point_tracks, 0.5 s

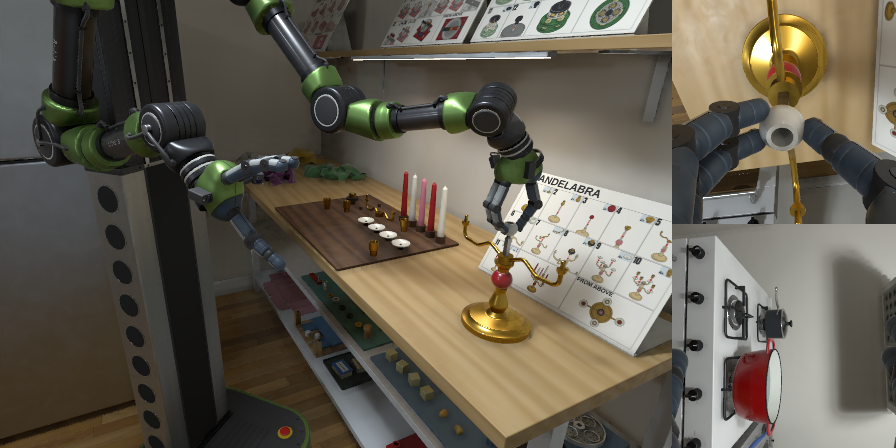R -76 -12 574, 81 33 -48, 12 -90 -42, 126, tips 0 -75 146, 12 74 147, -12 74 147. L 350 0 849, 0 94 33, 98 -6 17, 21, tips 0 20 146, 12 -18 146, -12 -19 146. Base. Camera 535, 0 -93 -36
0: (218.0, 188.4, 0.631)
1: (275.5, 260.6, 0.605)
2: (281.9, 162.4, 0.543)
3: (0.000, -0.075, 0.146)
4: (0.012, 0.074, 0.147)
5: (-0.012, 0.074, 0.147)
10: (518.1, 163.9, 0.809)
11: (518.7, 222.6, 0.853)
12: (500.1, 223.8, 0.846)
13: (0.000, 0.020, 0.146)
14: (0.012, -0.018, 0.146)
15: (-0.012, -0.019, 0.146)
base: (0.000, 0.000, 0.000)

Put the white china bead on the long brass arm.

0: (217.9, 188.5, 0.631)
1: (275.4, 260.6, 0.605)
2: (281.7, 162.3, 0.543)
10: (516.9, 171.5, 0.815)
11: (514.2, 229.6, 0.857)
12: (502.5, 230.4, 0.852)
13: (0.000, 0.012, 0.144)
14: (0.012, -0.015, 0.145)
15: (-0.012, -0.011, 0.144)
